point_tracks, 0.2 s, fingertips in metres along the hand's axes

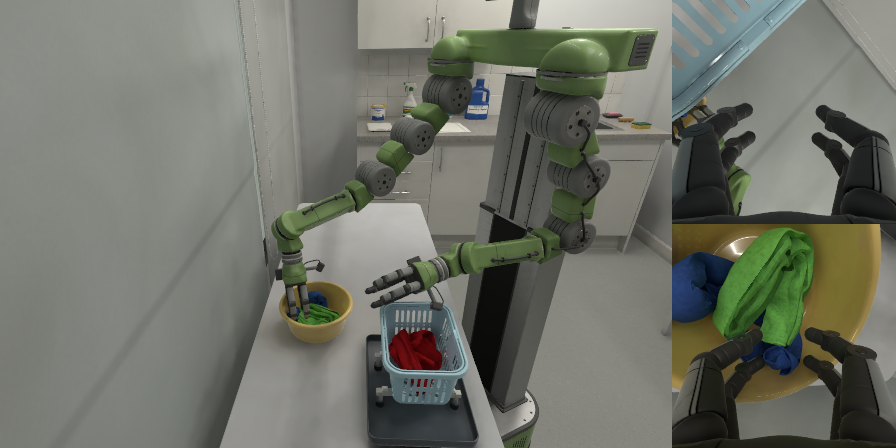R -110 255 1149, 10 98 18, 22 15 -96, 46, tips 18 -31 147, 18 31 147, -18 31 147, -18 -31 147. L 98 164 921, -92 31 -25, 13 -36 -92, 70, tips 18 43 146, 18 -43 147, -18 -43 146, -18 43 147. Base. Camera 821, -2 -89 -45
0: (292.8, 270.7, 1.128)
1: (296.2, 305.8, 1.181)
2: (299.1, 314.1, 1.117)
3 thumb: (0.018, -0.031, 0.147)
4 index: (0.018, 0.031, 0.147)
5 middle: (-0.018, 0.031, 0.147)
6 ring: (-0.018, -0.031, 0.147)
10: (420.7, 275.3, 0.951)
11: (381.2, 288.9, 0.879)
12: (372.4, 296.4, 0.963)
13 thumb: (0.018, 0.043, 0.146)
14 index: (0.018, -0.043, 0.147)
15 middle: (-0.018, -0.043, 0.146)
16 ring: (-0.018, 0.043, 0.147)
base: (0.000, 0.000, 0.000)

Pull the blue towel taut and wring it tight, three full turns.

0: (293.1, 273.6, 1.130)
1: (296.4, 308.6, 1.183)
2: (299.2, 317.0, 1.119)
5 middle: (-0.018, 0.032, 0.147)
10: (420.6, 275.1, 0.951)
11: (381.2, 288.8, 0.879)
12: (372.4, 296.2, 0.963)
13 thumb: (0.019, 0.044, 0.147)
16 ring: (-0.018, 0.044, 0.147)
